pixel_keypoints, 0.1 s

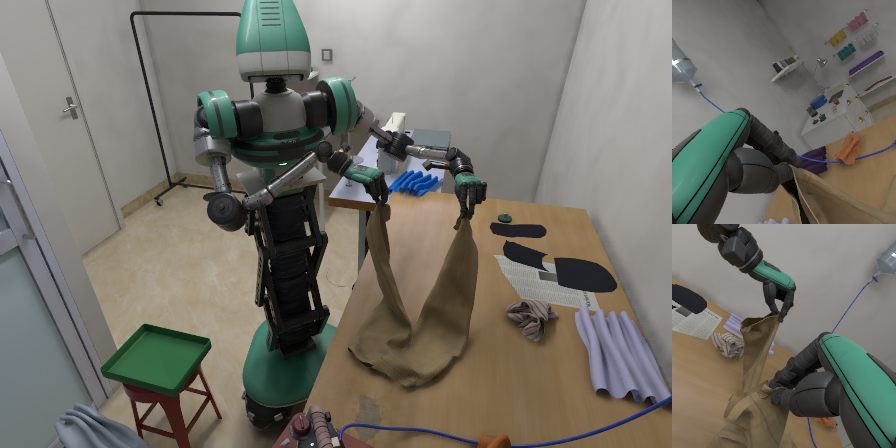R 134 -69 1235, 39 86 33, 83 -18 -53, 0, tips 14 40 126, 23 51 126, 7 52 127, -10 43 56, -22 42 51. L 369 -27 1170, 0 99 -14, 0 14 99, 0, tips 15 -42 125, 26 -48 125, 6 -49 126, -11 -43 56, -22 -41 51. Base. Camera 1731, -1 -86 -51

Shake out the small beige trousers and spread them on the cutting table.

R531414518541468519547466519t505536483i496482492m497480488r500500500l500500500 L626427519627488521629486521t504466483i493515493m498516489r500500500l500500500 B500500500
